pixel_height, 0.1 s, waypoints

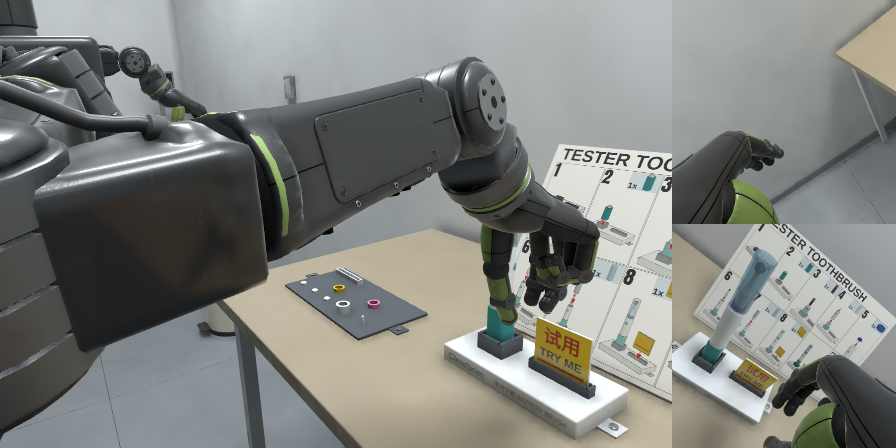R 170 211 426, 5 100 6, 86 -8 50, 27, tips 15 26 124, 23 67 126, 6 68 126, -10 40 66, -21 39 60. L -350 126 1186, 0 100 0, -85 0 -53, 96, tips 15 12 123, 21 -106 124, 4 -106 125, -13 -107 122, -28 -104 102. Base. Camera 379, -1 28 96, 100 5 0

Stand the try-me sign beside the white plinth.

done
